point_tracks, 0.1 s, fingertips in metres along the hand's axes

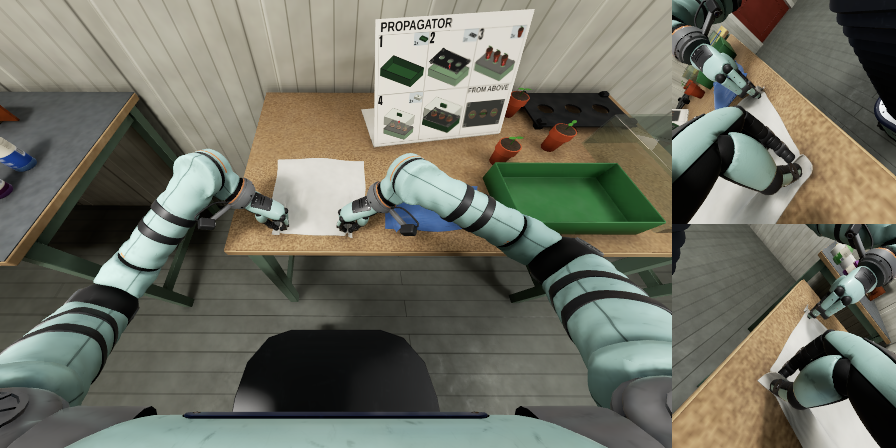R 38 14 547, 0 49 87, -100 -3 1, 0, tips 14 41 102, 13 55 104, 6 37 57. L -140 9 550, 0 49 87, -100 -3 2, 0, tips 13 -33 103, 14 -47 104, 5 -37 53. Base. Head 0 50. Camera 496, 0 -49 -87
0: (354.5, 200.3, 0.443)
1: (354.7, 228.8, 0.547)
2: (346.5, 228.5, 0.548)
3 thumb: (0.014, 0.041, 0.102)
4 index: (0.013, 0.055, 0.104)
5 middle: (0.006, 0.037, 0.057)
10: (264.2, 198.0, 0.445)
11: (273.8, 226.5, 0.550)
12: (281.9, 226.8, 0.549)
13 thumb: (0.013, -0.033, 0.103)
14 index: (0.014, -0.047, 0.104)
15 middle: (0.005, -0.037, 0.053)
base: (0.000, 0.000, 0.000)
head: (0.000, 0.868)

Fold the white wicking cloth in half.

0: (355.3, 198.9, 0.437)
1: (355.4, 228.2, 0.541)
2: (347.1, 227.9, 0.542)
3 thumb: (0.014, 0.047, 0.100)
4 index: (0.014, 0.047, 0.102)
5 middle: (0.006, 0.037, 0.055)
10: (263.6, 196.8, 0.439)
11: (273.1, 226.1, 0.544)
12: (281.3, 226.4, 0.543)
13 thumb: (0.014, -0.041, 0.100)
14 index: (0.015, -0.040, 0.101)
